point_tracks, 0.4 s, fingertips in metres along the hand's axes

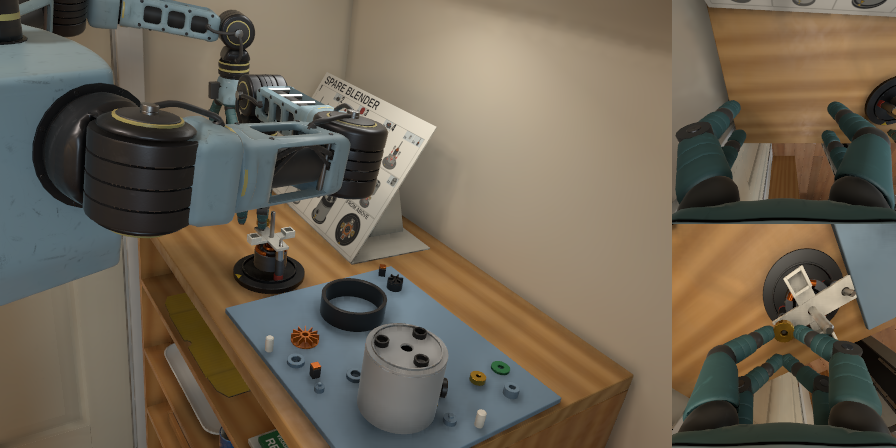R -148 -12 1081, -13 89 43, 0 44 -90, 17, tips 18 -16 130, 19 16 131, -19 4 131, -19 -7 131. L -213 -169 1245, -10 90 43, 52 42 -75, 91, tips 18 53 131, 19 -54 131, -19 -53 131, -19 53 131. Base. Camera 577, 10 -89 -44
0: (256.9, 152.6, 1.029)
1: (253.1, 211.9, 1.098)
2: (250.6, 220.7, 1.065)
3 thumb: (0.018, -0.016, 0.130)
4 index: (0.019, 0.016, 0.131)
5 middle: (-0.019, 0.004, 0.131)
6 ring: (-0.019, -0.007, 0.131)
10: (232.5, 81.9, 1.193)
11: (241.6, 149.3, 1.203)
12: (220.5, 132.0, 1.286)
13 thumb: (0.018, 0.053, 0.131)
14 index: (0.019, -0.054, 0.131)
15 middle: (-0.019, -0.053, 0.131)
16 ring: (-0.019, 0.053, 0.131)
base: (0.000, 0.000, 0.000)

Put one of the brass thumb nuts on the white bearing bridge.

0: (257.9, 150.2, 1.040)
1: (258.7, 211.8, 1.100)
2: (250.2, 215.2, 1.084)
3 thumb: (0.018, -0.007, 0.127)
4 index: (0.019, -0.002, 0.123)
5 middle: (-0.019, -0.012, 0.122)
6 ring: (-0.019, 0.008, 0.123)
10: (232.4, 81.9, 1.193)
11: (241.6, 149.3, 1.203)
12: (220.5, 132.0, 1.286)
15 middle: (-0.019, -0.053, 0.132)
16 ring: (-0.019, 0.053, 0.132)
